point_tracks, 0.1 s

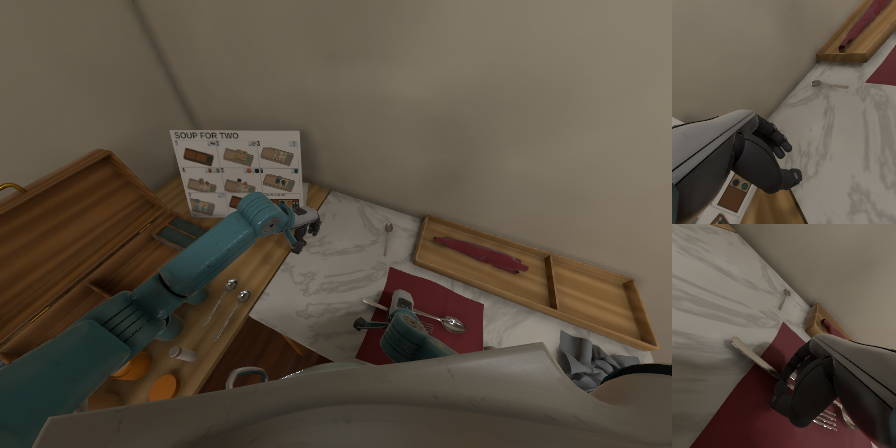R 159 250 628, 0 61 79, 46 -71 54, 0, tips 18 36 107, 19 54 108, 6 45 64. L -79 37 642, 0 61 79, -54 67 -51, 28, tips 15 -25 124, 21 -68 125, 4 -68 125. Base. Camera 1494, 0 -61 -79
0: (401.9, 297.5, 0.532)
1: (390.8, 315.6, 0.622)
2: (393.1, 309.0, 0.633)
3: (0.018, 0.036, 0.107)
4: (0.019, 0.054, 0.108)
5: (0.006, 0.045, 0.064)
10: (302.8, 208.0, 0.547)
11: (302.3, 241.7, 0.630)
12: (312.4, 230.1, 0.654)
13: (0.015, -0.025, 0.124)
14: (0.021, -0.068, 0.125)
15: (0.004, -0.068, 0.125)
base: (0.000, 0.000, 0.000)

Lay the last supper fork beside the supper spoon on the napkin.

0: (406.5, 299.6, 0.529)
1: (394.6, 317.5, 0.619)
2: (396.8, 310.8, 0.630)
3: (0.019, 0.040, 0.105)
4: (0.020, 0.050, 0.106)
10: (302.8, 208.0, 0.547)
11: (302.4, 241.7, 0.629)
12: (312.4, 230.1, 0.654)
14: (0.021, -0.067, 0.125)
